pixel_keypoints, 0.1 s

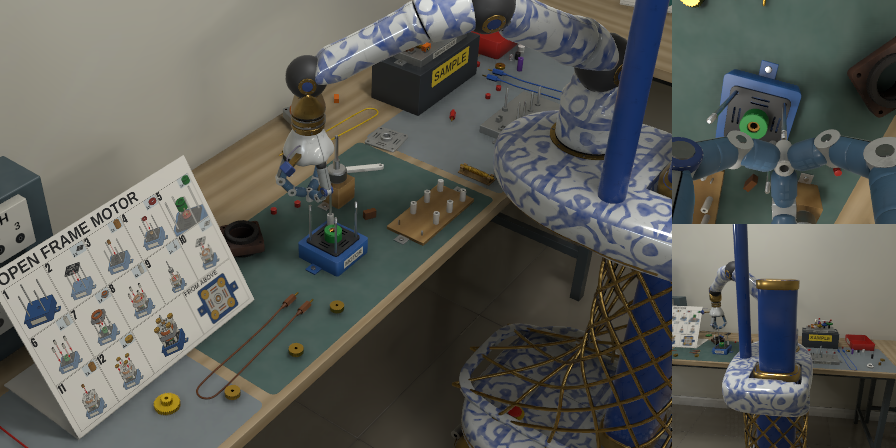R -49 -54 1878, 0 79 61, -60 -48 64, 7, tips 0 -12 132, 11 6 132, -9 5 132. Base. Camera 1257, 0 -79 -61

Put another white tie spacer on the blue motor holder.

R472376501476461502470454500t500507496i491494494m509496494 B500500500
